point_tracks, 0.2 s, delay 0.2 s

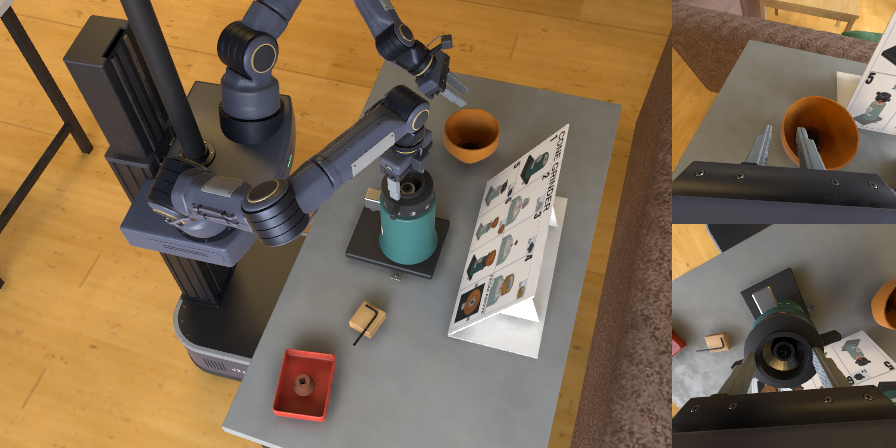R 147 -90 1534, 9 53 84, 63 -68 36, 72. L 302 -310 1786, 76 46 46, -19 83 -52, 32. Base. Camera 1503, -9 -54 -84
0: (405.4, 143.3, 1.433)
1: (392.6, 194.5, 1.517)
2: (419.4, 164.8, 1.551)
10: (425.7, 66.3, 1.731)
11: (459.6, 102.2, 1.773)
12: (461.9, 86.2, 1.799)
base: (0.000, 0.000, 0.000)

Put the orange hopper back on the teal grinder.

0: (405.5, 143.4, 1.434)
1: (386.0, 180.5, 1.538)
2: (426.2, 179.4, 1.531)
10: (425.7, 66.4, 1.731)
11: (459.7, 102.3, 1.772)
12: (461.9, 86.3, 1.799)
